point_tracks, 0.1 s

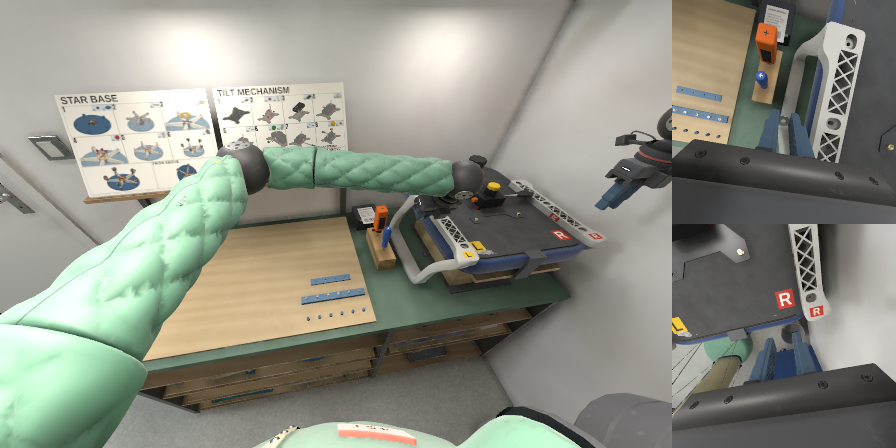R 705 -52 580, 1 72 69, 99 -12 11, 24. L 275 -27 712, -8 36 93, 99 -11 12, 15. Base. Head -6 43. Camera 1536, -1 -73 -69
0: (652.1, 160.2, 0.497)
1: (600.2, 203.7, 0.578)
2: (614.6, 201.8, 0.583)
10: (441.2, 196.8, 0.600)
11: (426.8, 213.8, 0.714)
12: (416.5, 214.9, 0.710)
base: (0.000, 0.000, 0.000)
head: (-0.100, 0.749)

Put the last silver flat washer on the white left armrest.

0: (651.8, 160.7, 0.498)
1: (600.0, 204.1, 0.578)
2: (614.4, 202.2, 0.583)
10: (461.1, 192.7, 0.601)
11: (441.9, 208.1, 0.717)
12: (434.4, 209.0, 0.714)
